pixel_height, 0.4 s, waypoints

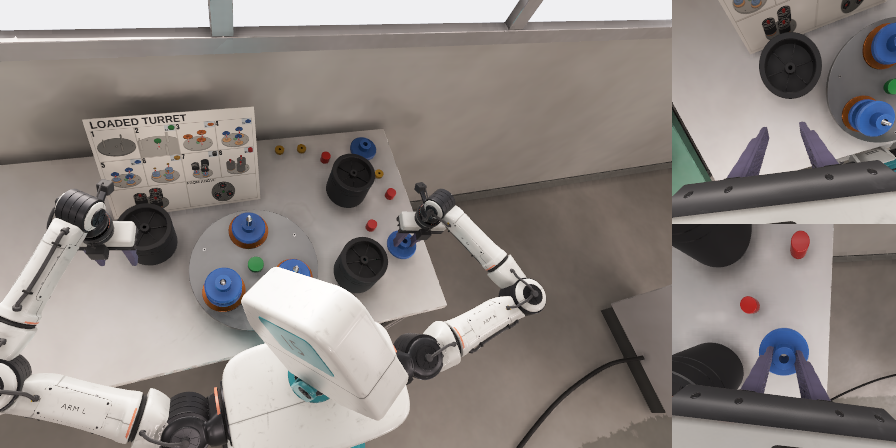R 449 1127 496, 0 100 0, 100 0 7, 39. L -306 992 333, -1 100 0, 100 1 8, 57. Base. Camera 1196, 19 89 42, 98 -20 0

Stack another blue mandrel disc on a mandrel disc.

R405232158500500500490 L117259203 B500500500
